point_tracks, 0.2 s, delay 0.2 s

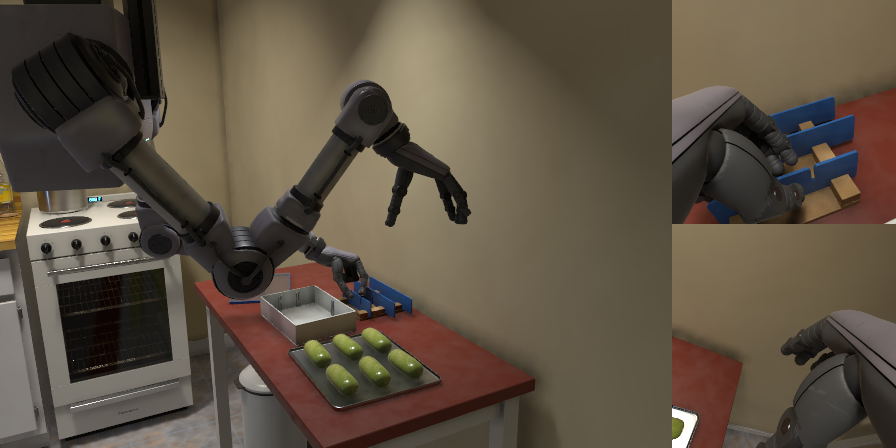R 151 -11 963, 3 98 22, 98 -7 18, 96, tips 15 -12 123, 26 105 124, 5 106 125, -16 106 122, -40 102 103. L 51 173 1424, 33 93 -14, -88 25 -40, 17, tips 15 -30 124, 22 -62 126, 5 -62 125, -11 -40 66, -27 -38 60. Base. Camera 553, -2 -97 -23
0: (422.9, 146.8, 0.937)
1: (390.3, 218.9, 0.953)
2: (454.3, 214.3, 0.973)
3: (0.015, -0.012, 0.123)
4: (0.026, 0.105, 0.124)
5: (0.005, 0.106, 0.125)
6: (-0.016, 0.106, 0.122)
7: (-0.040, 0.102, 0.103)
10: (339.3, 246.6, 1.440)
11: (348.5, 292.9, 1.416)
12: (361.0, 288.6, 1.431)
13: (0.015, -0.030, 0.124)
14: (0.022, -0.062, 0.126)
15: (0.005, -0.062, 0.125)
16: (-0.011, -0.040, 0.066)
17: (-0.027, -0.038, 0.060)
base: (0.000, 0.000, 0.000)

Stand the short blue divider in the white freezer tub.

10: (339.6, 250.5, 1.443)
11: (350.9, 296.0, 1.422)
12: (359.1, 293.1, 1.432)
13: (0.015, -0.035, 0.124)
14: (0.020, -0.053, 0.126)
15: (0.005, -0.054, 0.125)
16: (-0.011, -0.040, 0.067)
